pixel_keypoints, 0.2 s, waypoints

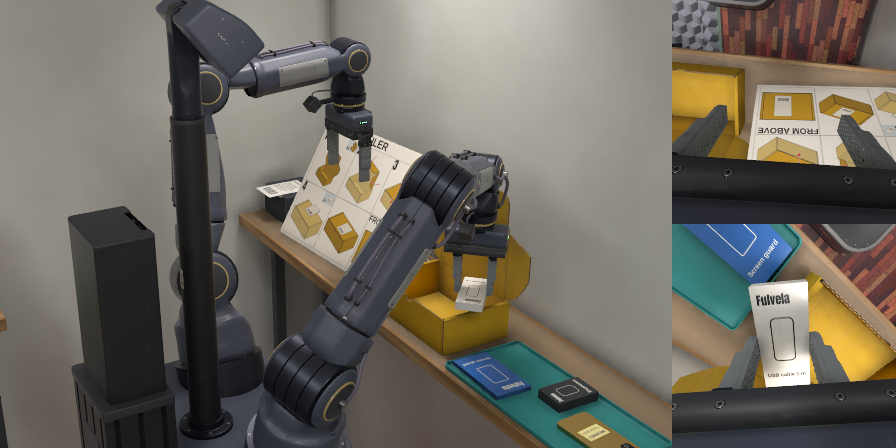R 254 116 1865, 0 92 38, -96 -10 25, 48. L 25 -115 2031, 0 93 38, -50 -33 80, 110. Base. Camera 939, -1 -93 -38

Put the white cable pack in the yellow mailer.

R629494515641587513612579516 L511327500 B500500500
